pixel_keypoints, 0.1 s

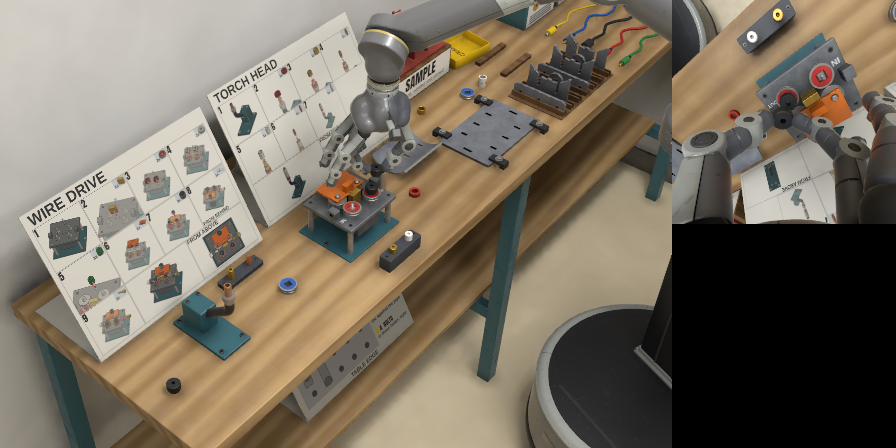R 78 -118 1903, -4 74 67, -98 11 -18, 19, tips 0 -24 175, 30 94 176, 0 19 177, -30 95 176. Base. Camera 2221, 0 -74 -68

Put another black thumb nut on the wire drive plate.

R527358490528431490517434491t500511496i500500501m500484494r500500500 B500500500
